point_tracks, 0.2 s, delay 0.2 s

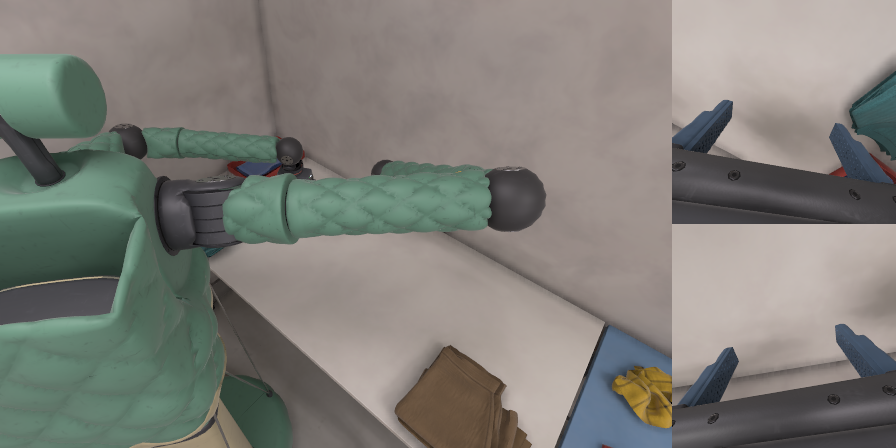R 148 -44 1291, -2 52 86, -85 -46 26, 108. L -130 -107 1321, 9 59 80, -96 -17 23, 108. Base. Camera 1124, 0 -68 -73
0: (381.0, 190.3, 1.188)
1: (392.9, 218.7, 1.274)
2: (361.1, 202.4, 1.308)
10: (293.1, 170.0, 1.224)
11: (282.8, 190.8, 1.336)
12: (315.8, 196.3, 1.306)
base: (0.000, 0.000, 0.000)

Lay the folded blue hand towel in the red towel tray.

0: (384.5, 193.9, 1.177)
1: (396.4, 222.3, 1.262)
2: (364.1, 206.1, 1.296)
10: (294.2, 172.1, 1.217)
11: (283.8, 193.1, 1.328)
12: (317.1, 198.2, 1.299)
